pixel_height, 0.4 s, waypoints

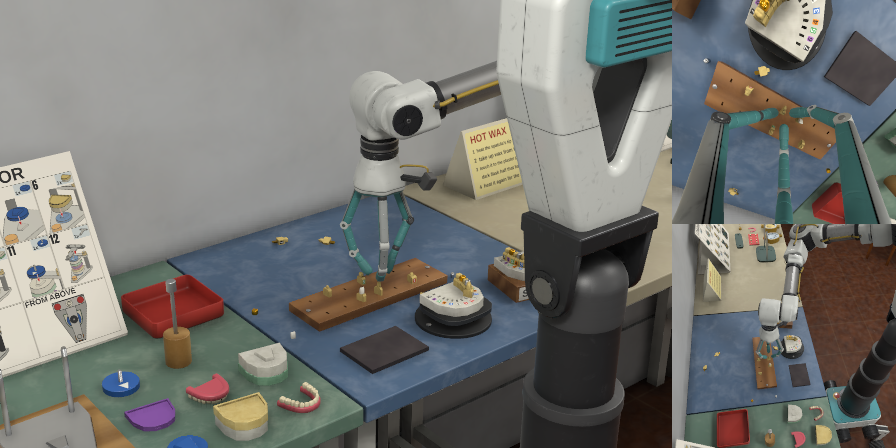R 62 808 1579, 0 100 0, -81 0 -59, 21, tips 0 -17 199, 14 8 199, -15 9 199. Base. Camera 869, 0 42 91, 100 1 0

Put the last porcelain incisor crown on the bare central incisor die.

R299308046500502500501t500500500i501500500m499500500 B500500500
